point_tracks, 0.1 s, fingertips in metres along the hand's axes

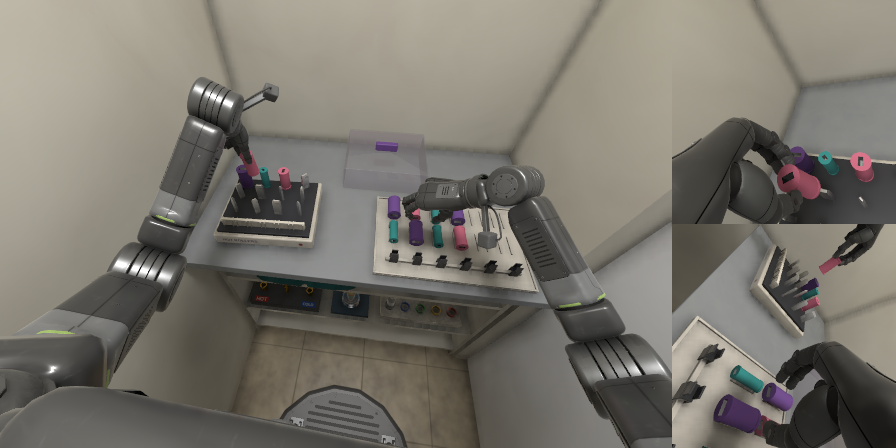R 212 -21 678, 4 31 95, -95 -28 13, 44, tips 15 17 124, 24 76 125, 6 77 125, -10 40 66, -21 39 59. L -222 -171 685, 9 54 84, 53 69 -50, 23, tips 15 -25 124, 24 -64 126, 6 -63 125, -10 -43 56, -22 -42 51. Base. Head 9 51. Camera 642, 0 -62 -78
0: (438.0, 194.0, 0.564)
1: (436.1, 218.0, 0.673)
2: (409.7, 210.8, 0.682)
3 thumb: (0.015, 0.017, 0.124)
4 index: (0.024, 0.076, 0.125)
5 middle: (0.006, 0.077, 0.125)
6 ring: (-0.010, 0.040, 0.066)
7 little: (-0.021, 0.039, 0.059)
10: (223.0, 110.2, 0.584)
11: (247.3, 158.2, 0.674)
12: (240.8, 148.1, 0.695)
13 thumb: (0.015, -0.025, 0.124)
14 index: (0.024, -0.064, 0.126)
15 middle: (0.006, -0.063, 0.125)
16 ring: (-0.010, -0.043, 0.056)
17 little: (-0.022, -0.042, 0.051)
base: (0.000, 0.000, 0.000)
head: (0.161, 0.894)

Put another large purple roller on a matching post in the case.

0: (436.8, 207.8, 0.572)
1: (435.8, 221.2, 0.686)
2: (409.4, 216.9, 0.693)
10: (215.3, 109.4, 0.605)
11: (235.9, 156.3, 0.695)
12: (230.4, 150.8, 0.708)
13 thumb: (0.017, -0.044, 0.119)
14 index: (0.022, -0.052, 0.122)
15 middle: (0.006, -0.054, 0.121)
16 ring: (-0.010, -0.042, 0.056)
head: (0.158, 0.894)
